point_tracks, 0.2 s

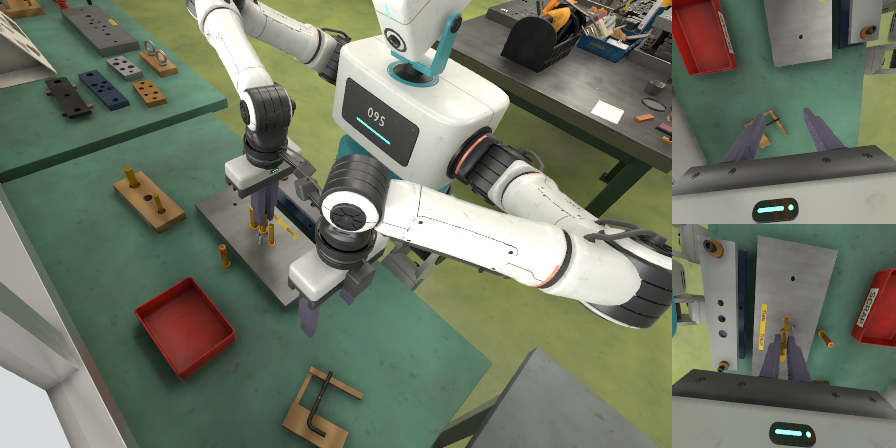R -147 -17 717, -18 58 79, -72 47 -51, 12. L -12 135 547, -12 64 76, 72 -47 51, 72. Base. Camera 647, 12 -64 -76
0: (264.0, 173.8, 0.622)
1: (269.1, 211.1, 0.725)
2: (256.2, 218.3, 0.709)
10: (336.8, 267.9, 0.456)
11: (348.1, 292.7, 0.571)
12: (304.9, 328.2, 0.524)
base: (0.000, 0.000, 0.000)

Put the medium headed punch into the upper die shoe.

0: (264.8, 179.0, 0.628)
1: (267.0, 216.0, 0.729)
2: (259.0, 220.6, 0.719)
10: (336.9, 267.7, 0.456)
11: (348.2, 292.5, 0.571)
12: (304.9, 328.0, 0.524)
